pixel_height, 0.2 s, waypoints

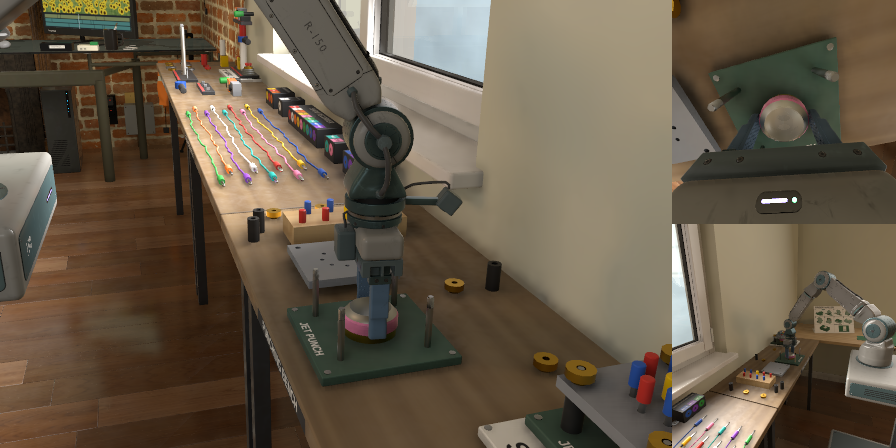R 49 392 733, 0 100 0, 14 0 -99, 70. Base. Camera 428, 1 35 94, 100 -2 0

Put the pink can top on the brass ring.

R370312036500497500497 B500500500
